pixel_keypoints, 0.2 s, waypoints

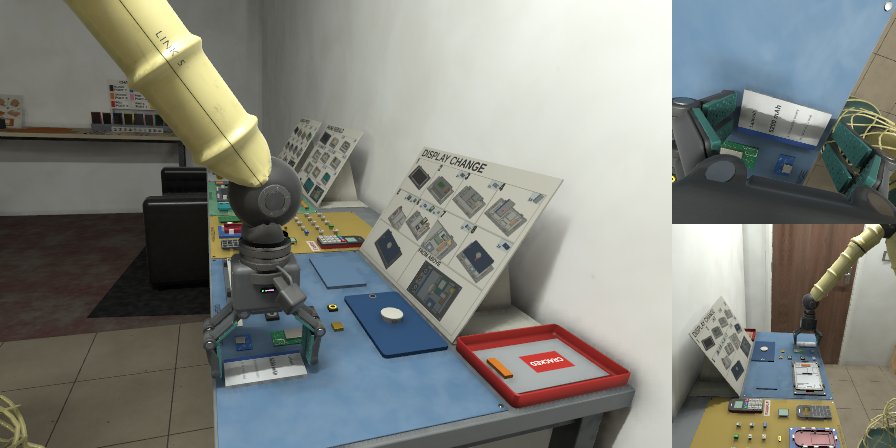R -97 183 546, -6 95 29, -95 3 -30, 112. Base. Camera 354, 5 -96 -29

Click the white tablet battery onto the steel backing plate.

R429586504476697503378716504
